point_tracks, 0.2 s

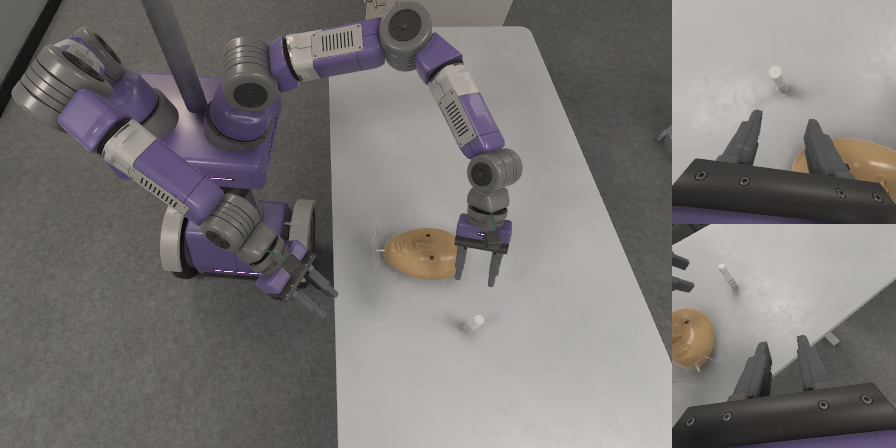R -23 141 713, 64 64 42, -48 76 -44, 33. L 282 103 793, 1 89 46, -92 -17 35, 52. Camera 845, 1 -49 -87
0: (275.6, 261.0, 0.663)
1: (329.3, 288.4, 0.725)
2: (314.9, 313.3, 0.701)
10: (483.9, 221.4, 0.738)
11: (455.9, 270.4, 0.806)
12: (493.2, 277.9, 0.781)

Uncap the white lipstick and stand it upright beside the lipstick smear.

0: (275.8, 260.9, 0.663)
1: (329.4, 288.3, 0.725)
2: (315.1, 313.1, 0.702)
10: (479.9, 225.8, 0.742)
11: (456.1, 280.0, 0.793)
12: (492.3, 282.4, 0.779)
